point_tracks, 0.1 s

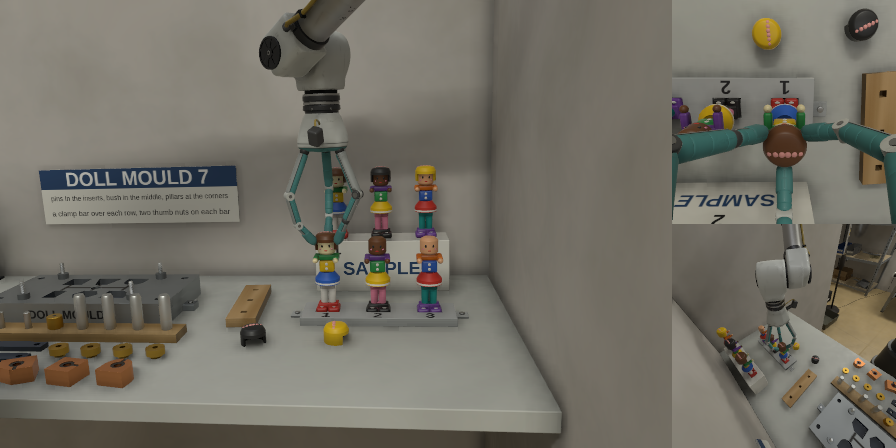R -16 21 932, 3 98 21, -81 -9 58, 33, tips 0 -22 198, 20 12 199, -20 12 199. Base. Camera 344, -3 -98 -20
0: (322.8, 163.6, 0.907)
1: (338.4, 237.3, 0.916)
2: (313.1, 233.9, 0.947)
3: (0.000, -0.022, 0.198)
4: (0.020, 0.012, 0.199)
5: (-0.020, 0.012, 0.199)
base: (0.000, 0.000, 0.000)

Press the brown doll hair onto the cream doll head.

0: (322.6, 163.8, 0.908)
1: (334.6, 236.9, 0.922)
2: (316.4, 234.5, 0.944)
3: (0.000, -0.008, 0.194)
4: (0.002, 0.001, 0.193)
5: (-0.002, 0.001, 0.193)
